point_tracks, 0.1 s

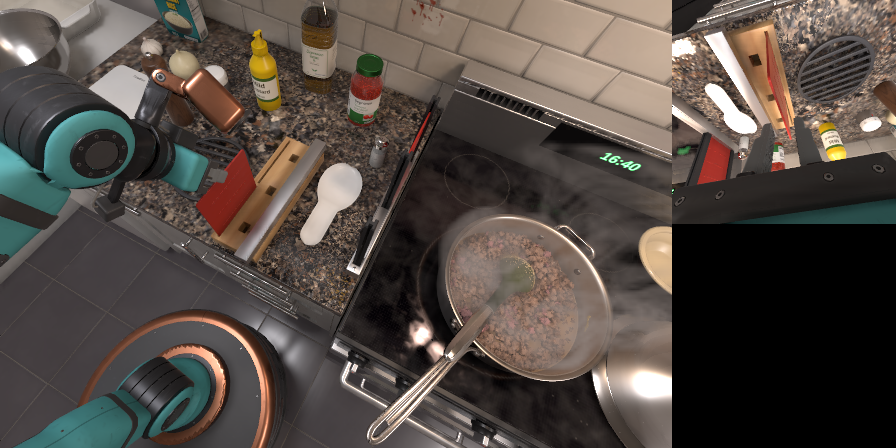R -204 -86 492, 17 -1 98, -89 -43 15, 26. Camera 1512, 5 -43 -90
0: (152.9, 154.2, 0.373)
1: (221.1, 176.1, 0.488)
2: (198.0, 164.7, 0.495)

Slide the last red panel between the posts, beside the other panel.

0: (156.4, 157.9, 0.380)
1: (222.8, 178.6, 0.494)
2: (199.9, 167.2, 0.501)
